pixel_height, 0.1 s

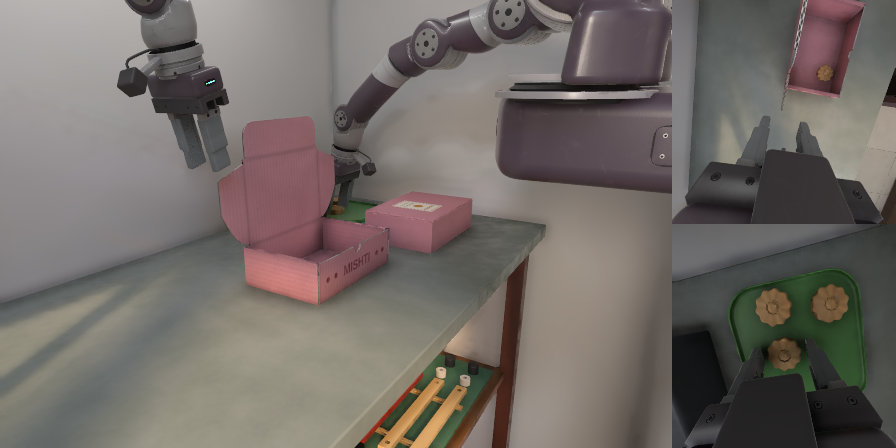R -6 293 1191, -18 97 19, 61 -4 79, 60. L -183 102 691, 14 97 21, 83 0 -55, 39. Base. Camera 318, 0 28 96, 100 1 0

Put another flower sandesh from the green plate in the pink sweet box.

R334204025500500500499 L206158216 B500500500
